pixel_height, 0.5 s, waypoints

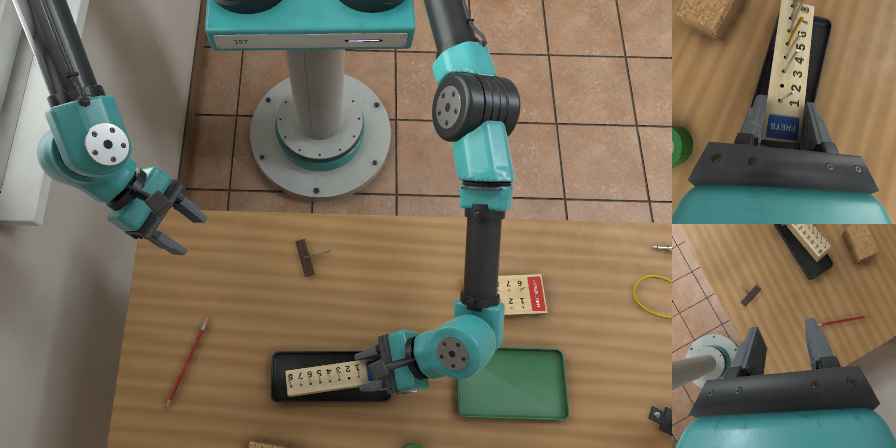R -235 745 215, 59 72 -38, -41 -14 -90, 50. L 57 920 9, -73 65 -19, -13 14 98, 42. Camera 972, 0 96 29, 100 0 0

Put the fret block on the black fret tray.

R184231227500500500500 L367372030504500502490
